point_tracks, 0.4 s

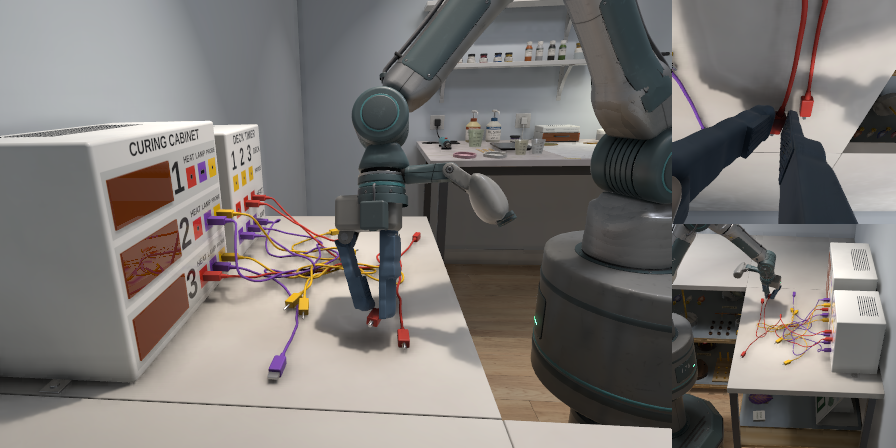R 59 109 548, -1 100 -9, 93 -3 -37, 12. Base. Camera 314, -3 -95 -30
0: (380.6, 215.4, 0.559)
1: (368.9, 306.8, 0.554)
2: (392.7, 307.9, 0.542)
base: (0.000, 0.000, 0.000)

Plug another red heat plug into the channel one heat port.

0: (368.6, 175.6, 0.587)
1: (356.4, 261.7, 0.581)
2: (369.4, 262.6, 0.570)
